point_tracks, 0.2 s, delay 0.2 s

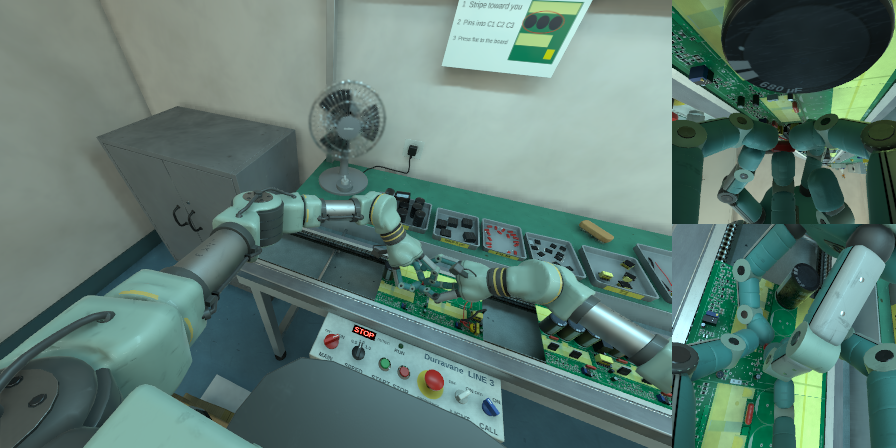R 240 145 657, -64 14 76, 56 -58 59, 45, tips 0 -31 146, 26 15 147, -26 15 147. L 229 156 663, 54 81 24, 19 -39 90, 11, tips 0 13 132, 12 -7 132, -11 -7 132. Base. Head 22 42. Camera 680, 3 -73 -68
0: (476.7, 280.4, 0.566)
1: (423.0, 288.2, 0.638)
2: (431.8, 270.4, 0.676)
3: (0.000, -0.031, 0.146)
4: (0.026, 0.015, 0.147)
5: (-0.026, 0.015, 0.147)
10: (400.5, 246.8, 0.635)
11: (421.9, 279.3, 0.677)
12: (423.2, 286.4, 0.649)
13: (0.000, 0.013, 0.132)
14: (0.012, -0.007, 0.132)
15: (-0.011, -0.007, 0.132)
base: (0.000, 0.000, 0.000)
head: (0.385, 0.734)

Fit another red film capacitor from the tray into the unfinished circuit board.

0: (476.8, 280.4, 0.567)
1: (423.9, 286.7, 0.641)
2: (431.2, 271.7, 0.673)
3: (0.000, -0.027, 0.147)
4: (0.021, 0.012, 0.147)
5: (-0.021, 0.012, 0.147)
10: (400.6, 246.8, 0.634)
11: (422.1, 280.5, 0.672)
12: (423.0, 285.2, 0.654)
13: (0.000, 0.011, 0.131)
14: (0.007, -0.005, 0.129)
15: (-0.008, -0.005, 0.130)
head: (0.384, 0.734)
